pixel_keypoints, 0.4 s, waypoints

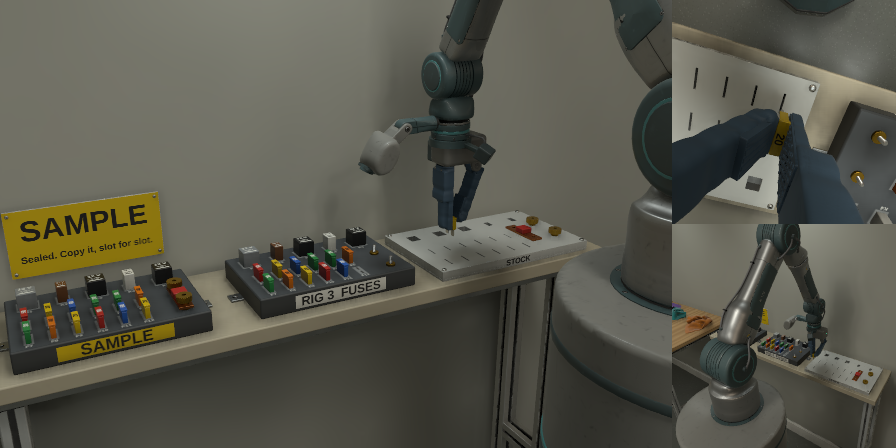R 192 -6 1240, 3 94 34, -90 17 -40, 7. Base. Camera 489, -2 -94 -34

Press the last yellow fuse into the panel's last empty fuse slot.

R534409452540514453528517454 B500500500
